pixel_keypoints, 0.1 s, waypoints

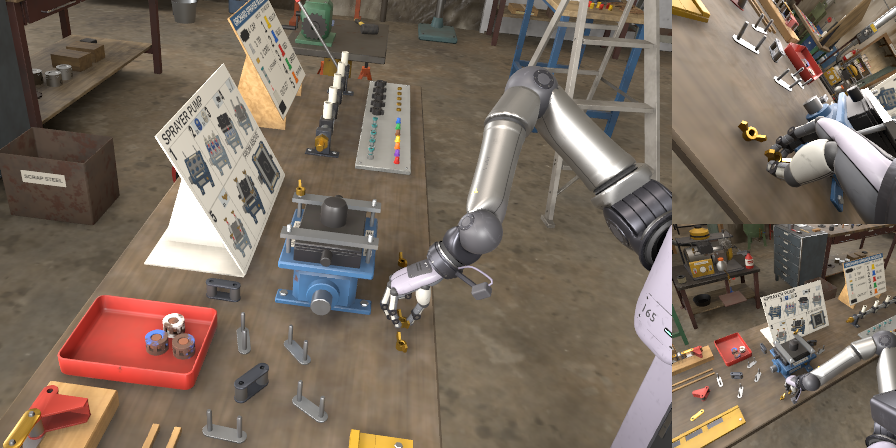R 113 161 1007, -8 85 52, -100 -7 -5, 8, tips 12 28 104, 20 47 105, 6 50 105, -8 35 48. Base. Camera 677, 8 -85 -52

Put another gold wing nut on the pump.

R582506466577599468564599469t502513496i498495498m500494497r500500500 B499500500
